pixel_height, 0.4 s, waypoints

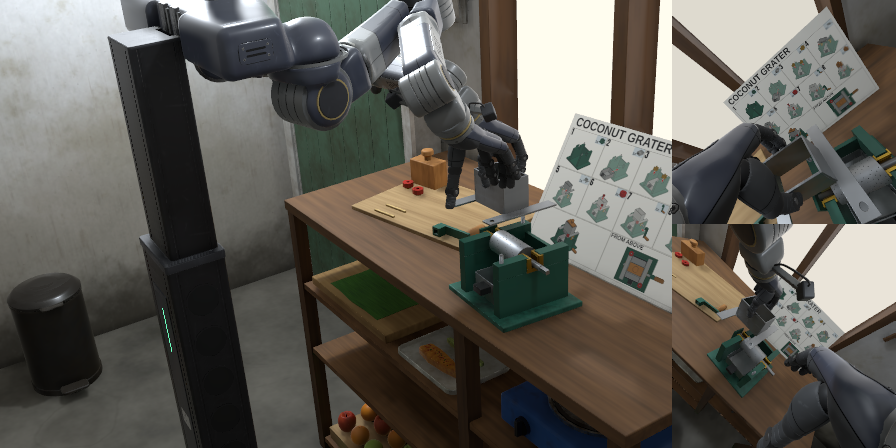R 175 562 1305, -1 100 0, 76 0 65, 96, tips 15 -12 123, 21 106 124, 4 106 125, -13 107 122, -28 104 102. L 260 639 1539, 0 100 -1, -90 -1 -44, 53, tips 15 -12 125, 24 -79 125, 7 -79 125, -10 -42 56, -22 -42 51. Base. Camera 870, -4 42 91, 99 10 0

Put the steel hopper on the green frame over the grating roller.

R473190308500501500500 L512193225499506500485t501477497i499512498m499511497r500500500l501501501
